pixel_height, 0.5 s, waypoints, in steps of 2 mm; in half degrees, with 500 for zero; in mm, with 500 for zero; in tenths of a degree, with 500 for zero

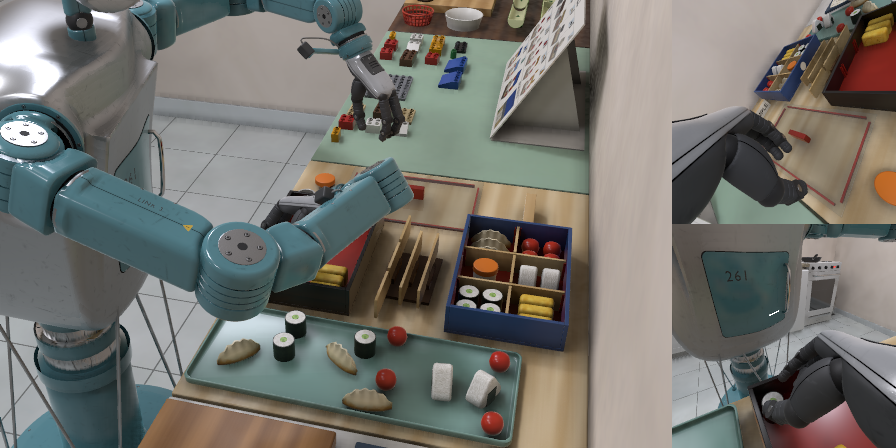R -110 724 998, -58 75 -32, -50 -1 87, 17, tips 15 24 124, 15 70 125, 7 43 74. L 65 679 1337, 0 100 0, -72 0 69, 40, tips 15 -20 124, 21 -74 125, 4 -74 125. Base. Camera 1590, 0 55 83, 100 1 0

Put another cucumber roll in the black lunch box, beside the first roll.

R273257440506506487506t500496500i500504500m500500500 L373127456500500500501t500501500i500500500m500501500 B500500500
